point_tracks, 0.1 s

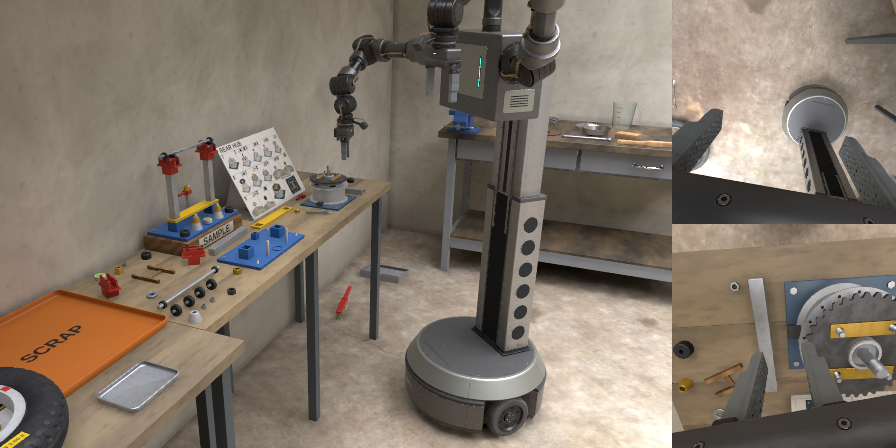R 39 -282 2496, 0 94 35, -25 34 -91, 33. L 280 -346 1619, 0 94 35, -35 -33 88, 110. Base. Camera 785, 0 -94 -35
0: (344.4, 125.7, 2.454)
1: (345.9, 153.1, 2.520)
2: (342.8, 156.2, 2.472)
10: (442.3, 46.9, 1.577)
11: (427.8, 90.2, 1.676)
12: (452.4, 97.1, 1.562)
base: (0.000, 0.000, 0.000)

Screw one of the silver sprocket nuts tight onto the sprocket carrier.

0: (355.4, 128.3, 2.487)
1: (356.0, 155.5, 2.550)
2: (354.5, 158.2, 2.509)
10: (442.5, 46.9, 1.576)
11: (428.0, 90.2, 1.675)
12: (452.6, 97.1, 1.561)
